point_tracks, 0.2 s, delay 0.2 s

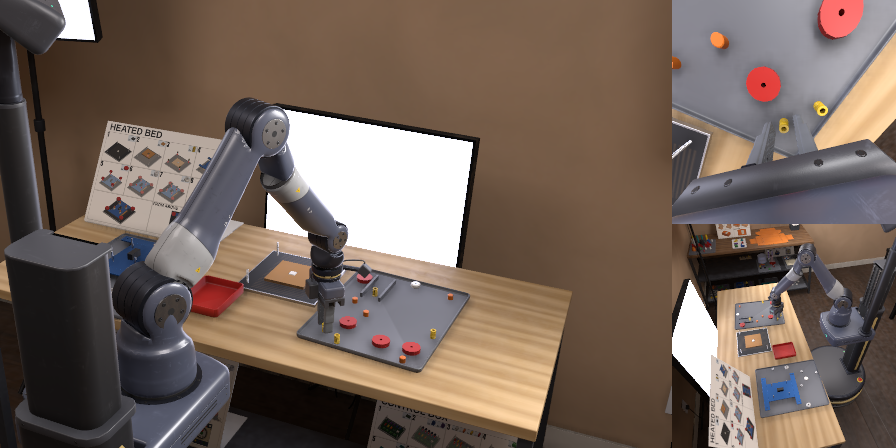R -24 225 1790, -3 91 42, 34 40 -85, 29. Base. Camera 976, 3 -91 -42
0: (325.8, 275.6, 1.741)
1: (320.8, 316.9, 1.811)
2: (327.9, 327.7, 1.770)
base: (0.000, 0.000, 0.000)

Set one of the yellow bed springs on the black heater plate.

0: (325.7, 277.1, 1.742)
1: (320.8, 318.2, 1.812)
2: (327.8, 329.1, 1.771)
